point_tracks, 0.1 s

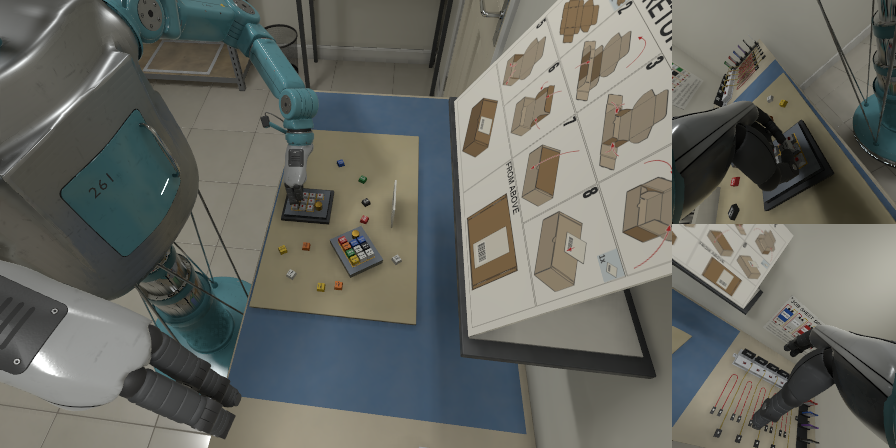R -132 108 281, 3 56 83, 95 25 -20, 96, tips 15 -12 123, 21 106 124, 4 106 125. L -95 -70 987, 4 56 83, 4 -83 56, 4, tips 18 -32 106, 18 -60 108, 7 -43 67. Base. Camera 818, -3 -56 -83
0: (37.8, 311.2, 0.182)
1: (80.8, 349.8, 0.293)
2: (221.1, 403.2, 0.269)
3: (0.015, -0.012, 0.123)
4: (0.021, 0.106, 0.124)
5: (0.004, 0.106, 0.125)
10: (290.5, 161.2, 0.887)
11: (297.1, 190.8, 0.993)
12: (296.2, 198.4, 0.980)
13: (0.018, -0.032, 0.106)
14: (0.018, -0.060, 0.108)
15: (0.007, -0.043, 0.067)
base: (0.000, 0.000, 0.000)

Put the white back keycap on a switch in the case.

0: (37.6, 311.0, 0.182)
1: (80.7, 349.5, 0.293)
2: (220.9, 402.9, 0.270)
10: (288.9, 163.3, 0.884)
11: (295.9, 193.4, 0.989)
12: (294.7, 199.9, 0.978)
13: (0.018, -0.035, 0.105)
14: (0.018, -0.058, 0.107)
